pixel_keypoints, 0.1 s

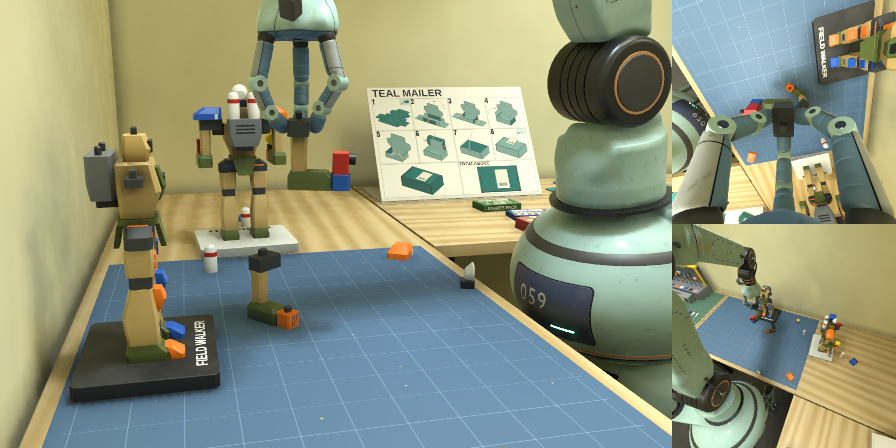R -43 -118 752, 0 98 19, -85 -10 51, 24, tips 0 -21 146, 17 9 146, -16 10 146. Base. Camera 1099, 0 -97 -23

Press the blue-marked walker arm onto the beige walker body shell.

R407180501421344510399342496t500510496i487492493m511493494
